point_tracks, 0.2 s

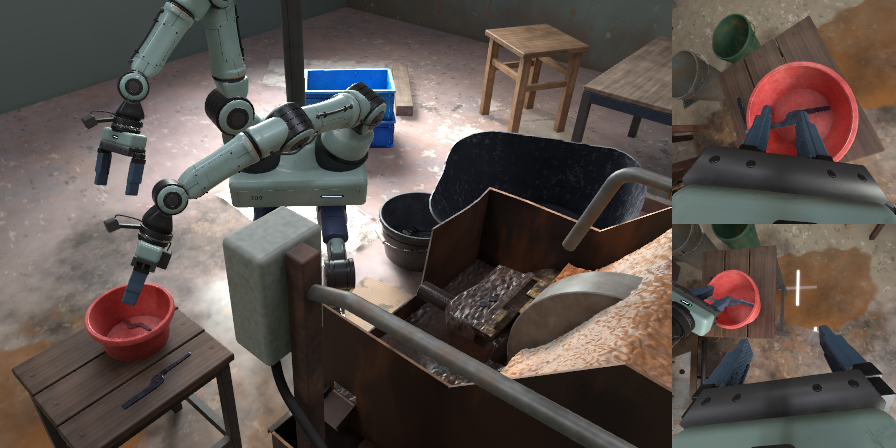R -499 -89 1369, -22 97 13, -84 -25 48, 94. L -428 149 1258, -39 92 9, -23 -19 95, 36. Camera 1007, 0 -82 -58
0: (124.3, 131.8, 1.353)
1: (132.5, 189.6, 1.342)
2: (98.9, 178.5, 1.396)
10: (150.9, 241.7, 1.247)
11: (131.5, 290.2, 1.284)
12: (129.0, 298.3, 1.231)

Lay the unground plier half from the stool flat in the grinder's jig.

0: (124.4, 131.7, 1.353)
1: (132.6, 189.5, 1.341)
2: (99.0, 178.4, 1.396)
10: (178.9, 238.7, 1.236)
11: (153.6, 285.8, 1.270)
12: (154.0, 294.5, 1.222)
